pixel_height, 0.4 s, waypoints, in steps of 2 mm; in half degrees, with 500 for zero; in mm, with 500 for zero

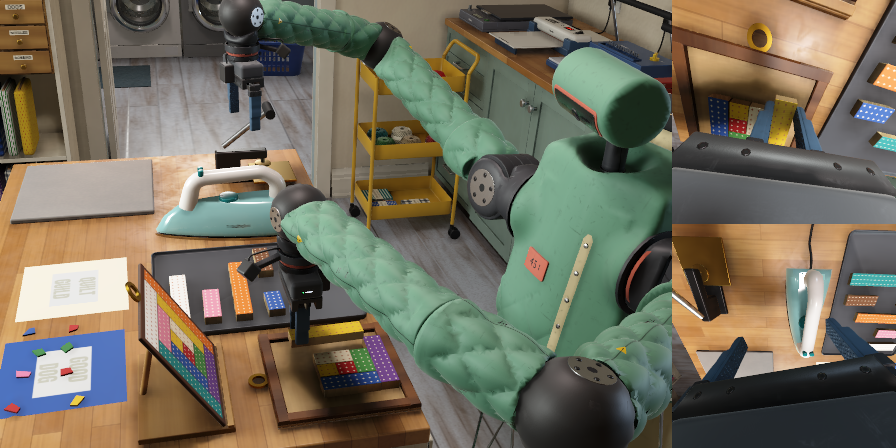R -175 534 1519, 0 100 0, 46 0 -89, 110. L -37 710 1007, 0 100 0, -25 0 97, 28. Camera 1669, 1 46 89, 100 -3 0

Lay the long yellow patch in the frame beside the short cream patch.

R243114567 L299330478500502500492
